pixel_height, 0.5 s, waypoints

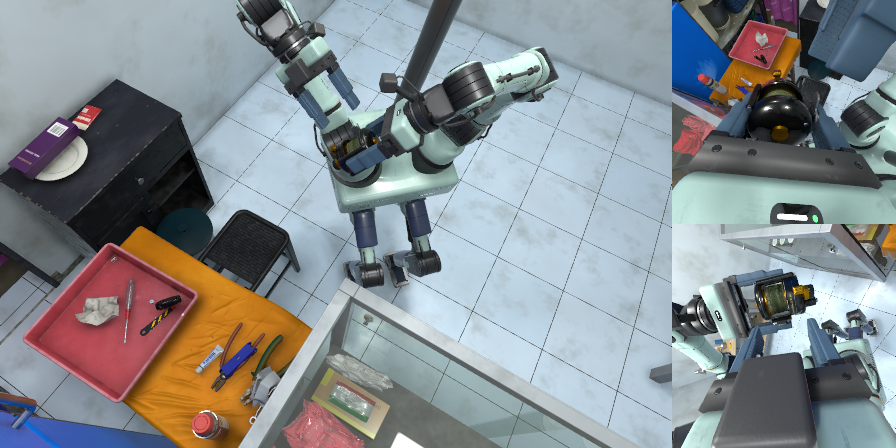R 28 614 568, 61 62 -49, -73 69 -3, 64. L 71 656 511, -71 70 -3, 21 26 94, 76. Camera 1158, 4 88 47, 100 -4 0

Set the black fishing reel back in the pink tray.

R358140503499500500526 L359149503500500500461
